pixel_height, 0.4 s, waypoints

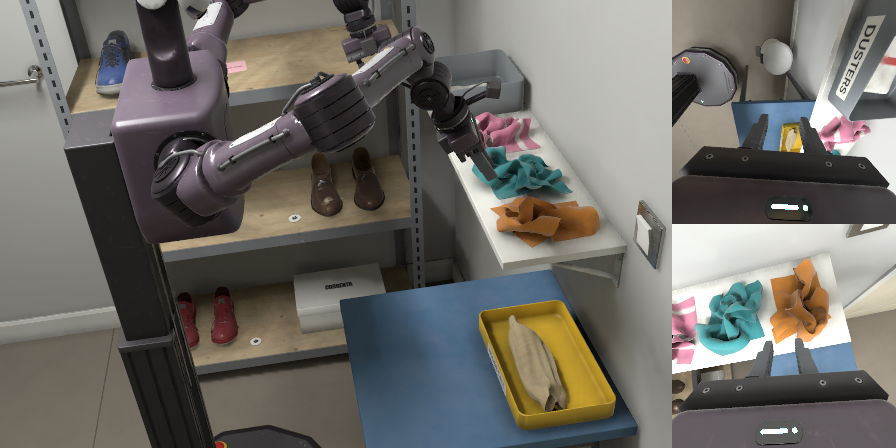R 213 772 1261, 49 87 6, 1 6 -100, 30. L 34 780 1683, 26 95 -20, 96 -24 13, 44. Base. Camera 1207, -5 57 82, 100 9 0

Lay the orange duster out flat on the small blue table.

R550168413493488499500 L360143307450508514506 B500500500
